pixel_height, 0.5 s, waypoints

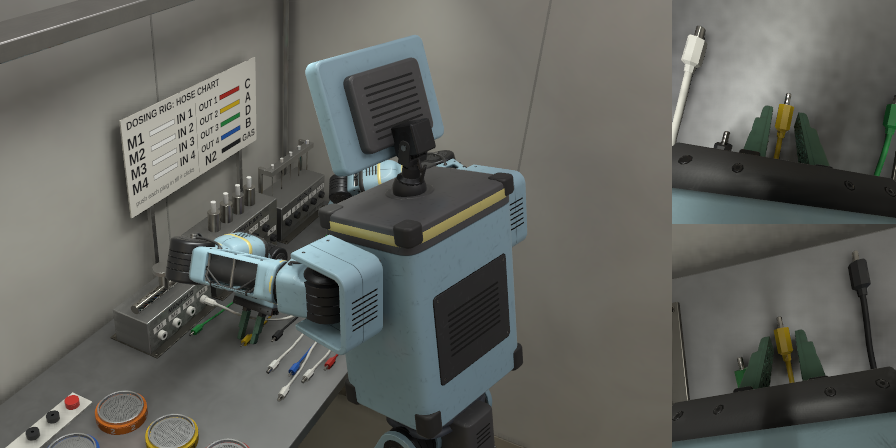R 105 1202 2002, 23 86 46, 90 -1 -44, 27. L -170 1202 1436, -22 87 -45, -89 0 45, 27. Base. Camera 1218, 2 51 86, 100 -4 0

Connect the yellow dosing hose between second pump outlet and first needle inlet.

R352223016500500500473 L247336015500500500473 B500500500
